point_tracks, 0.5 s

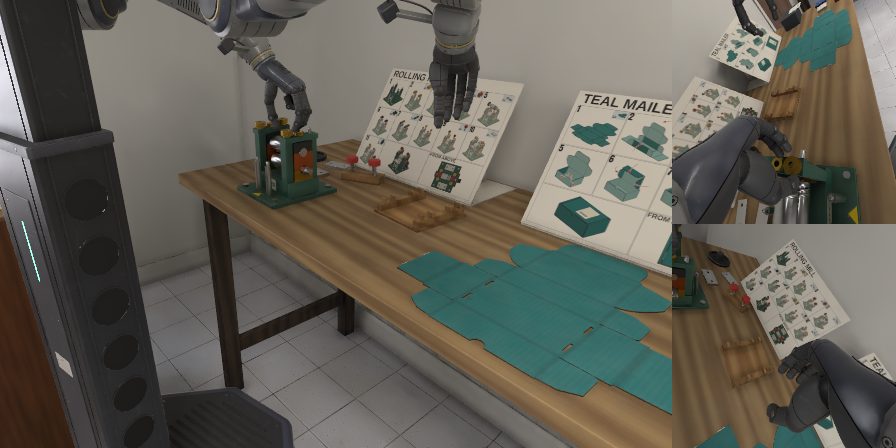R 183 -189 827, 0 91 41, 27 -39 88, 44, tips 15 17 124, 22 76 126, 4 76 126, -13 76 121, -27 78 109. L -111 -223 1054, -1 91 42, -95 -14 29, 31, tips 15 -24 124, 23 -70 125, 7 -70 126, -10 -40 66, -21 -39 59. Base. Camera 411, 0 -91 -41
0: (445.9, 42.4, 0.778)
1: (437.7, 119.0, 0.799)
2: (440.4, 112.1, 0.855)
3: (0.015, 0.017, 0.124)
4: (0.022, 0.076, 0.126)
5: (0.004, 0.076, 0.126)
6: (-0.013, 0.076, 0.121)
7: (-0.027, 0.078, 0.109)
10: (283.3, 67.6, 1.004)
11: (274.9, 122.7, 1.062)
12: (296.0, 124.5, 1.047)
13: (0.015, -0.024, 0.124)
14: (0.023, -0.070, 0.125)
15: (0.007, -0.070, 0.126)
16: (-0.010, -0.040, 0.066)
17: (-0.021, -0.039, 0.059)
base: (0.000, 0.000, 0.000)

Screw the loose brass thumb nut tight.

0: (446.1, 41.9, 0.778)
1: (437.9, 118.6, 0.799)
2: (440.7, 111.6, 0.855)
4: (0.021, 0.077, 0.126)
10: (283.3, 67.1, 1.004)
11: (274.0, 124.0, 1.046)
12: (296.9, 122.6, 1.059)
13: (0.015, -0.023, 0.124)
14: (0.023, -0.069, 0.125)
15: (0.007, -0.070, 0.125)
